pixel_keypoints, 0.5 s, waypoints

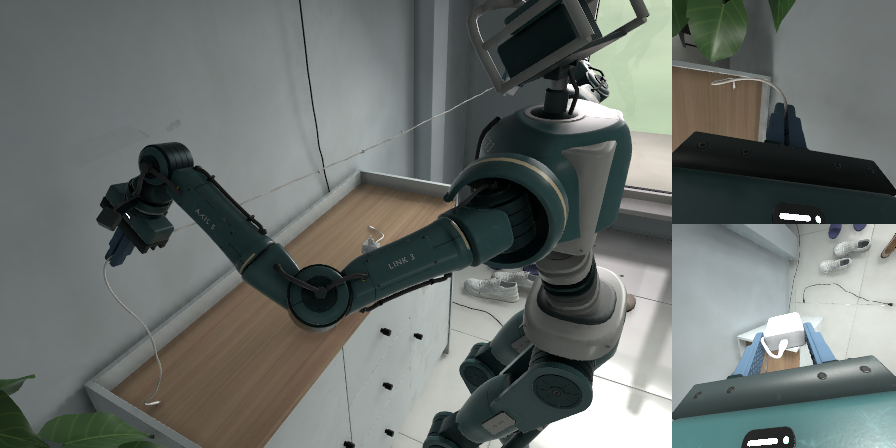R 595 -485 1602, -23 59 77, 89 44 -7, 53. L -370 54 805, -57 69 45, -69 -70 19, 3. Base. Camera 809, -8 -86 -50

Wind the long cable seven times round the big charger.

R696235502668276502684288502 L308472500275539500286556499
